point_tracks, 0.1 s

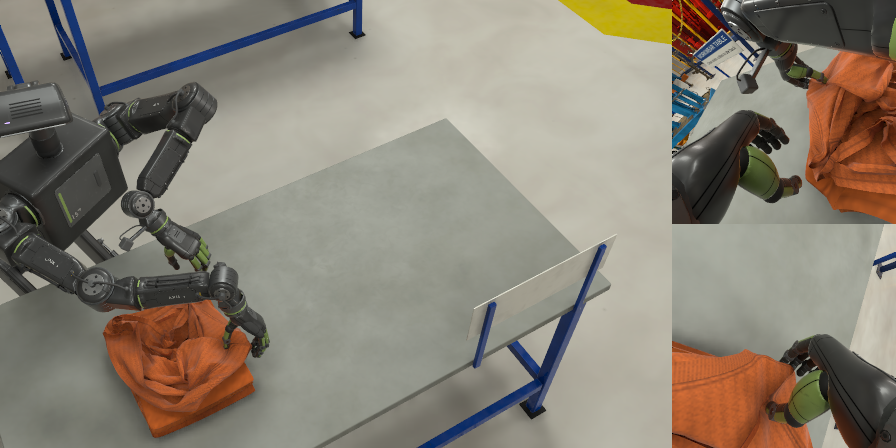R -240 304 1875, -35 82 46, 89 14 44, 54, tips 15 14 124, 21 81 125, 4 83 125, -13 81 122, -28 83 109. L -379 115 1911, 1 64 77, -94 -25 23, 47, tips 15 -16 124, 21 -78 126, 4 -78 125, -12 -78 121, -28 -80 110. Base. Camera 1721, -1 -64 -77
0: (253.7, 307.7, 1.820)
1: (225.2, 343.4, 1.859)
2: (252.9, 345.4, 1.891)
3: (0.015, 0.014, 0.124)
4: (0.021, 0.081, 0.125)
5: (0.004, 0.083, 0.125)
6: (-0.013, 0.081, 0.122)
7: (-0.028, 0.083, 0.109)
10: (178.3, 238.8, 1.819)
11: (174.8, 264.6, 1.919)
12: (198.2, 271.5, 1.904)
13: (0.015, -0.016, 0.124)
14: (0.021, -0.078, 0.126)
15: (0.004, -0.078, 0.125)
16: (-0.012, -0.078, 0.121)
17: (-0.028, -0.080, 0.110)
base: (0.000, 0.000, 0.000)

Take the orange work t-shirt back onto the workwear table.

0: (253.4, 308.0, 1.820)
1: (226.5, 343.8, 1.861)
2: (251.1, 345.5, 1.889)
3: (0.015, 0.017, 0.124)
4: (0.021, 0.076, 0.125)
5: (0.004, 0.078, 0.125)
6: (-0.013, 0.077, 0.122)
7: (-0.028, 0.079, 0.109)
10: (178.2, 238.8, 1.819)
11: (174.8, 264.6, 1.919)
12: (198.2, 271.6, 1.904)
16: (-0.012, -0.077, 0.121)
